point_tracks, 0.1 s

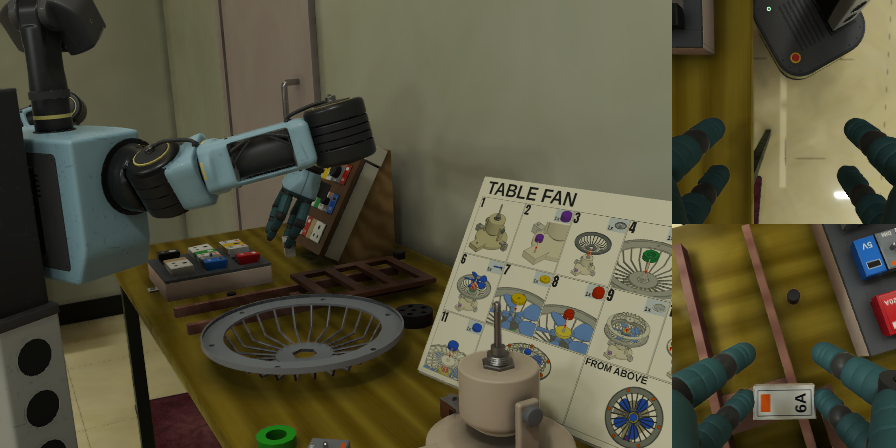R -105 18 1489, -40 91 14, -13 -21 97, 36, tips 19 -26 131, 19 26 131, -19 28 132, -19 -28 131. L -542 -32 1706, 16 99 -1, -91 15 -38, 78, tips 19 47 131, 19 -47 131, -19 -47 131, -19 47 131. Base. Camera 481, -6 -97 -23
0: (304.1, 174.2, 1.471)
1: (280.2, 235.9, 1.462)
2: (278.3, 229.2, 1.516)
3: (0.019, -0.026, 0.131)
4: (0.019, 0.026, 0.131)
5: (-0.019, 0.028, 0.132)
6: (-0.019, -0.028, 0.131)
10: (75.5, 153.6, 1.707)
11: (60.8, 211.6, 1.687)
12: (107.6, 205.2, 1.725)
13: (0.019, 0.047, 0.131)
14: (0.019, -0.047, 0.131)
15: (-0.019, -0.047, 0.131)
16: (-0.019, 0.047, 0.131)
base: (0.000, 0.000, 0.000)

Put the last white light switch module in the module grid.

0: (267.9, 170.7, 1.523)
1: (254.4, 231.9, 1.494)
2: (240.4, 227.1, 1.540)
5: (-0.019, 0.016, 0.129)
6: (-0.019, -0.017, 0.128)
10: (75.4, 153.7, 1.707)
11: (60.7, 211.7, 1.687)
12: (107.7, 205.2, 1.725)
16: (-0.019, 0.046, 0.131)
